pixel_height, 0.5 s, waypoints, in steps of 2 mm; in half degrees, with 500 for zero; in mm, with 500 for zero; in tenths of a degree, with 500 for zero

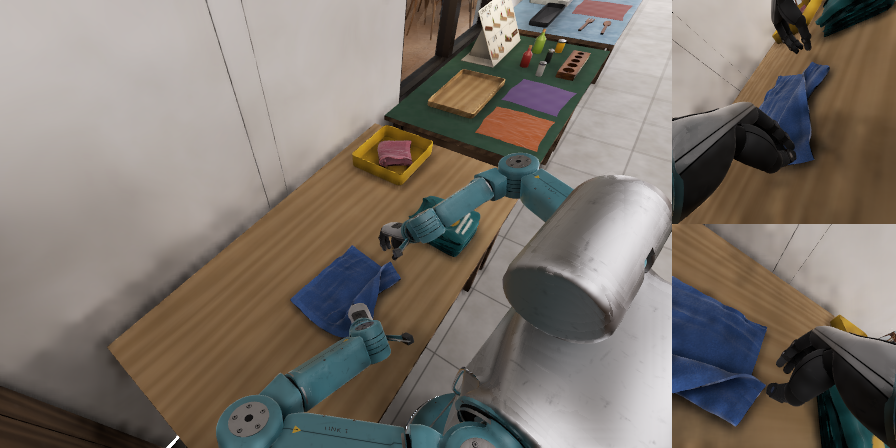R 107 844 624, -4 100 -6, -49 3 87, 29, tips 15 25 124, 21 69 126, 4 69 126. L 11 867 386, 2 100 3, 28 2 -96, 0, tips 15 -41 123, 21 -54 124, 4 -56 125. Base. Camera 1719, -5 75 66, 100 7 0

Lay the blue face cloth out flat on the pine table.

R389250437500500500501t500500500i500500500m500500500 L362329426500500500504t500503501i501498501m500499501 B500500500
